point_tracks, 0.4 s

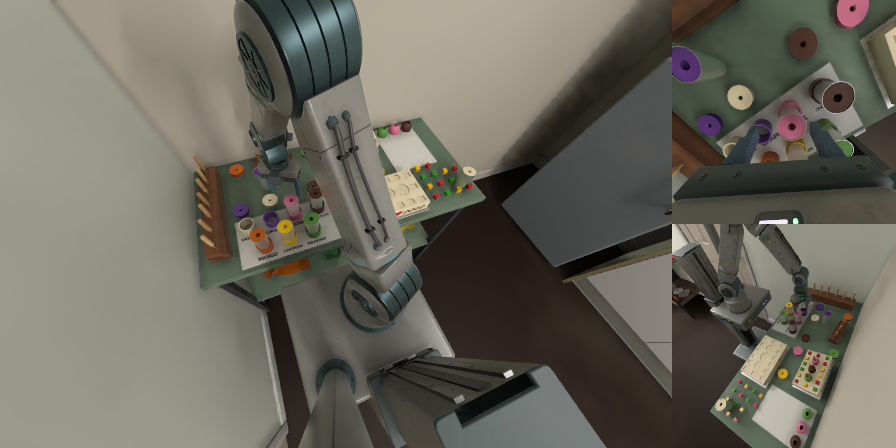R -162 -110 737, 0 48 88, 98 16 -9, 73. Base. Camera 733, 0 -48 -88
0: (276.7, 162.8, 0.632)
1: (271.6, 187.1, 0.742)
2: (298.9, 191.2, 0.733)
base: (0.000, 0.000, 0.000)

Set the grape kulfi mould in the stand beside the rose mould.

0: (257.4, 145.1, 0.660)
1: (255.2, 171.0, 0.770)
2: (281.3, 174.8, 0.761)
